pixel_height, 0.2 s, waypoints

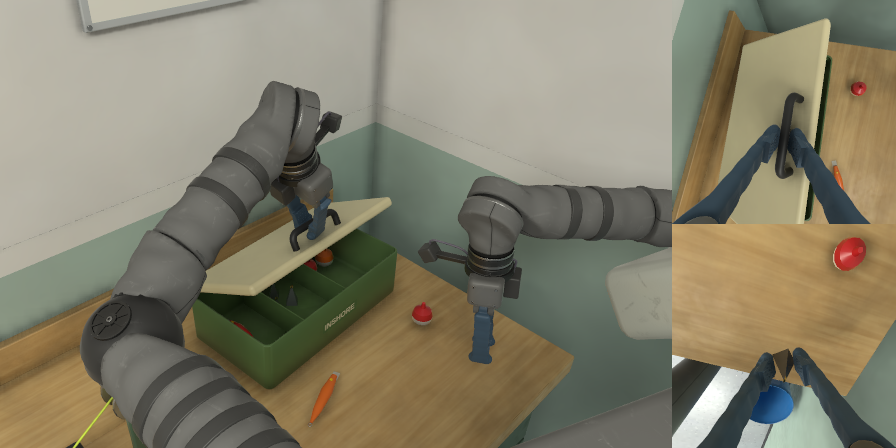R 245 696 694, 8 100 -2, 32 0 95, 24. L -32 557 821, 10 92 39, 74 19 -64, 12. Camera 773, 1 56 83, 100 -2 0

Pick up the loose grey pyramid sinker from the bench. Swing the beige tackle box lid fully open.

R468326111503507505487 L288194253504501490499
